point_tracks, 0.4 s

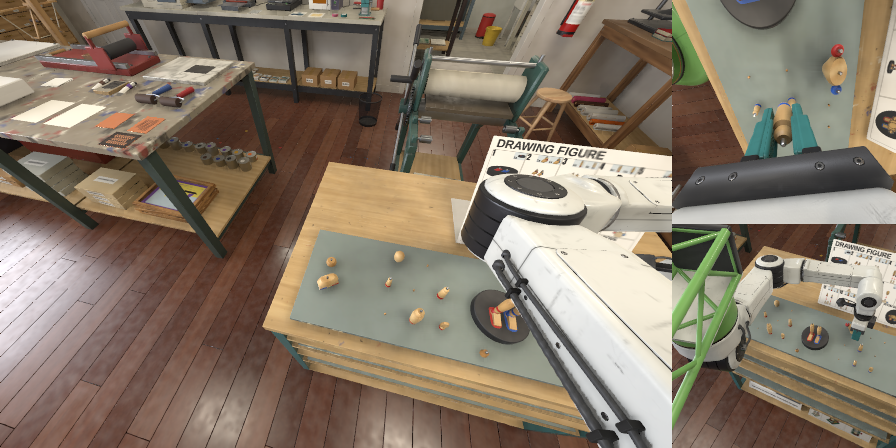R 544 167 432, 1 61 79, 22 -77 59, 22. Base. Camera 1422, 0 -62 -79
0: (706.9, 287.3, 0.337)
1: (631.8, 323.9, 0.419)
2: (619.8, 301.3, 0.444)
base: (0.000, 0.000, 0.000)

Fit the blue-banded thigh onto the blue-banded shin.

0: (650.0, 267.0, 0.326)
1: (581.6, 302.9, 0.415)
2: (577.0, 292.2, 0.427)
